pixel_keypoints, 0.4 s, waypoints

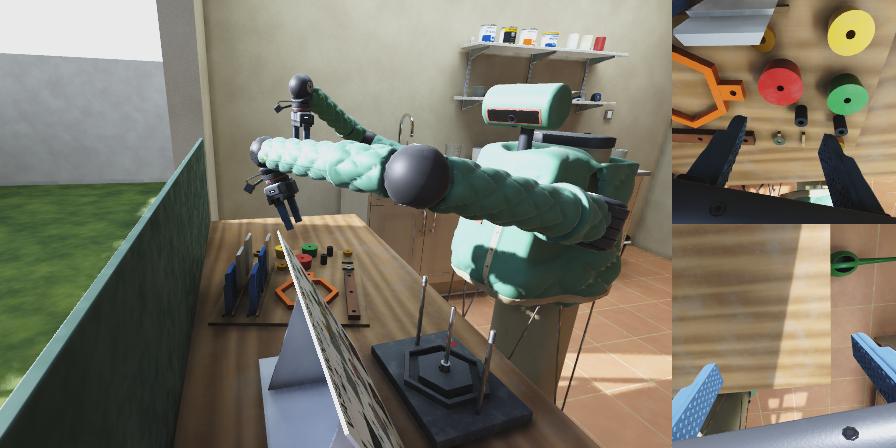R -131 -294 1383, -3 95 32, -38 -31 87, 110. L -122 -6 1058, 34 92 22, 23 -31 92, 62. Camera 1344, 3 -95 -32

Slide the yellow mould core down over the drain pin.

R465333500 L430457576452504565439517571
